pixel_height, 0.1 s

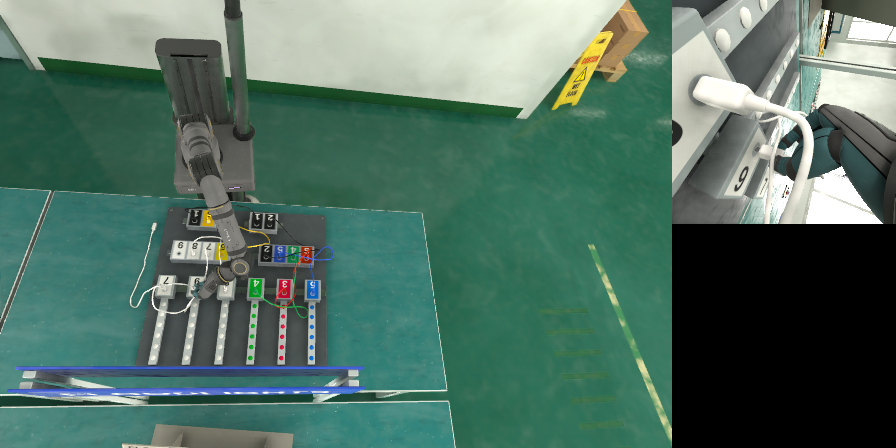R -285 1304 405, -69 66 29, -37 1 -93, 0, tips 11 32 103, 13 51 105, 6 38 53. Base. Camera 1366, 13 88 46, 99 -15 0

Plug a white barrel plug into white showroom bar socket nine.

R195287054501480500500t506530483i507468482m500500500
